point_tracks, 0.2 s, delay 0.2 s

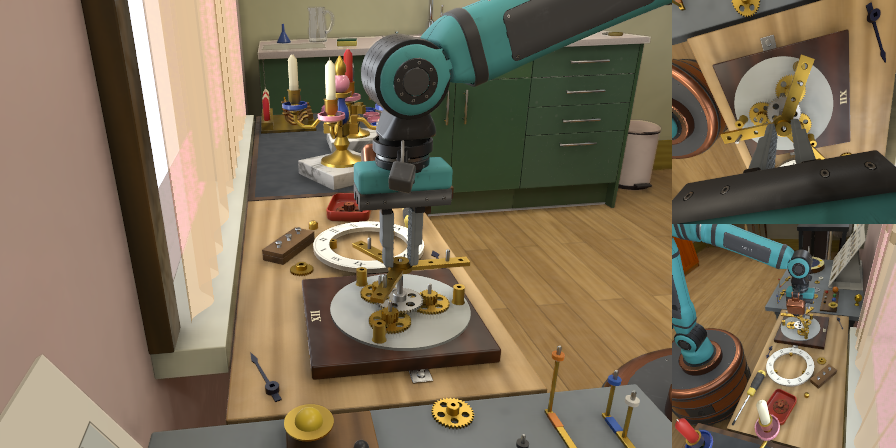R 82 40 709, 3 92 39, -99 7 -9, 21. Camera 417, -3 -92 -39
0: (401.3, 163.5, 0.661)
1: (415.2, 252.8, 0.711)
2: (383.6, 255.2, 0.707)

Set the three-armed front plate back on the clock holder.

0: (401.1, 182.0, 0.671)
1: (407.0, 269.6, 0.719)
2: (391.5, 270.8, 0.717)
